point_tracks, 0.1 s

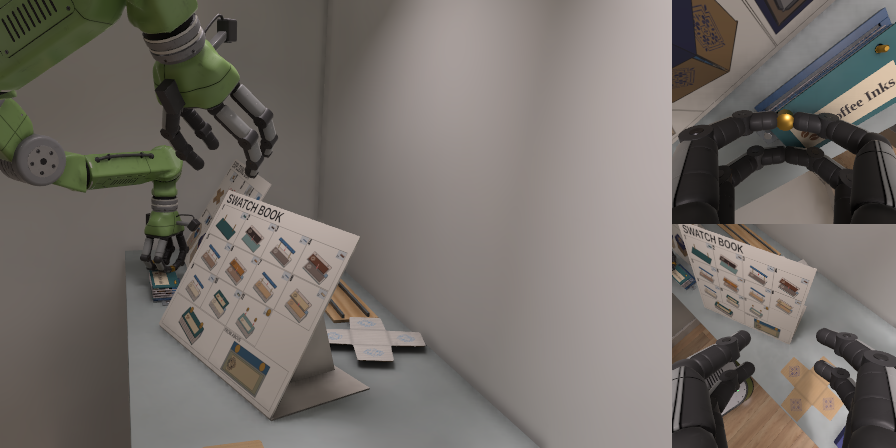R -130 -86 778, 23 66 71, 89 15 -43, 63, tips 18 -40 147, 18 40 147, -18 40 147, -18 -40 147. L -405 112 1508, -5 97 22, -35 19 -92, 10, tips 18 13 130, 18 -12 131, -18 -4 130, -18 7 130. Base. Camera 496, 6 -97 -22
0: (190.3, 70.7, 0.692)
1: (201.8, 149.1, 0.796)
2: (257.3, 156.3, 0.760)
3: (0.018, -0.040, 0.147)
4: (0.018, 0.040, 0.147)
5: (-0.018, 0.040, 0.147)
6: (-0.018, -0.040, 0.147)
10: (163.8, 220.9, 1.481)
11: (160.5, 271.8, 1.494)
12: (168.0, 268.6, 1.521)
13: (0.018, 0.013, 0.130)
14: (0.018, -0.012, 0.131)
15: (-0.018, -0.004, 0.130)
16: (-0.018, 0.007, 0.130)
base: (0.000, 0.000, 0.000)

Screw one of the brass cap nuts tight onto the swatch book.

0: (190.5, 70.8, 0.693)
1: (201.7, 149.2, 0.796)
2: (257.8, 156.4, 0.760)
5: (-0.018, 0.039, 0.146)
6: (-0.018, -0.039, 0.147)
10: (167.1, 220.3, 1.487)
11: (163.3, 270.0, 1.508)
12: (170.9, 268.6, 1.521)
13: (0.018, 0.007, 0.127)
14: (0.018, -0.003, 0.126)
15: (-0.018, 0.005, 0.125)
16: (-0.018, -0.002, 0.125)
